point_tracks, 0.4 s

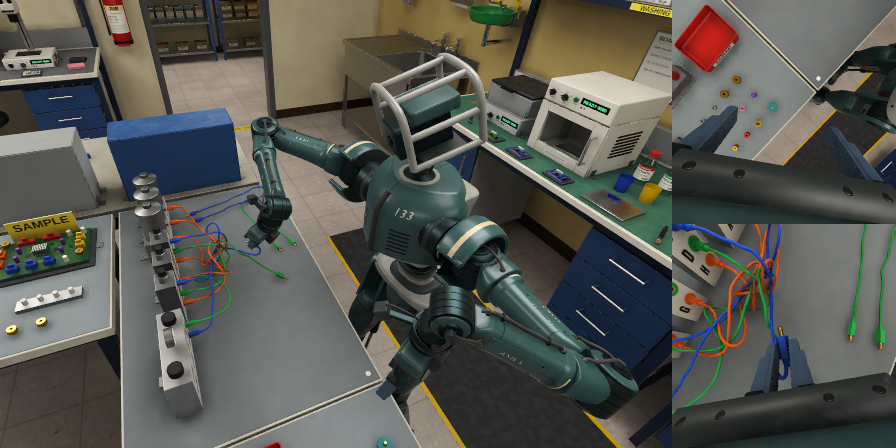R -254 59 1202, -47 48 74, 51 -53 67, 14. L 118 264 714, -24 65 72, 59 -49 64, 110. Base. Camera 940, 3 -78 -62
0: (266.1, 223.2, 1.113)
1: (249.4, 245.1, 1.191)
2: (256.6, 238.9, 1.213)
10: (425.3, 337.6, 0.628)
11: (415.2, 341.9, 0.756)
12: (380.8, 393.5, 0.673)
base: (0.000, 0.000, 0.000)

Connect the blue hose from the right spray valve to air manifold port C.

0: (269.2, 242.7, 1.048)
1: (250.4, 268.7, 1.113)
2: (252.8, 263.9, 1.128)
10: (425.4, 338.1, 0.628)
11: (415.2, 342.2, 0.756)
12: (380.8, 393.9, 0.673)
